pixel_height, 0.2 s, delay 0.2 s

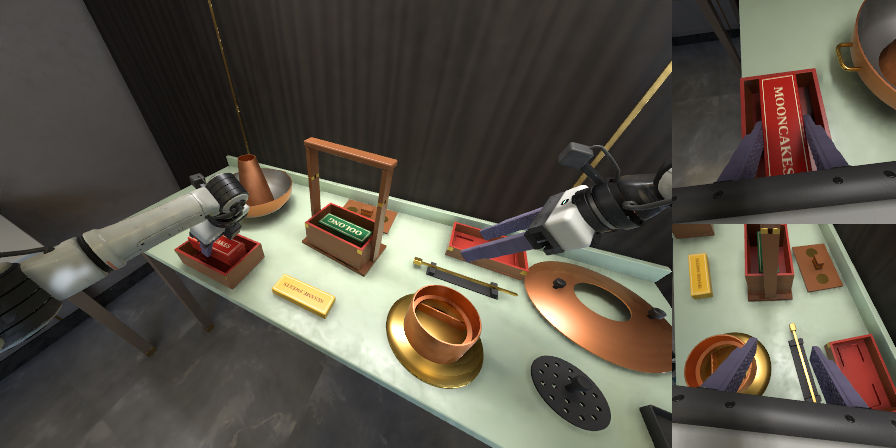R 294 326 325, -38 82 43, 75 0 67, 80. L -336 448 446, -49 83 28, 46 -4 89, 56. Base. Head -6 40. Camera 524, 0 64 76, 100 0 0

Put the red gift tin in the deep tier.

R479243197 L218249051502500498490 B500500500
